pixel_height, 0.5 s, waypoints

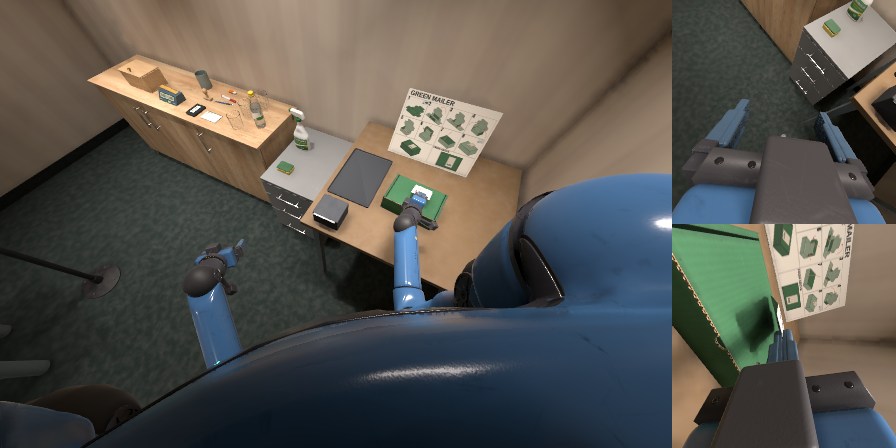R 341 725 541, 50 34 79, 18 -94 29, 0. L -358 677 293, -21 71 68, 95 0 30, 94. Base. Camera 869, 0 87 49, 100 0 0

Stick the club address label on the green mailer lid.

R417201112500500500499 L226247192 B500500500
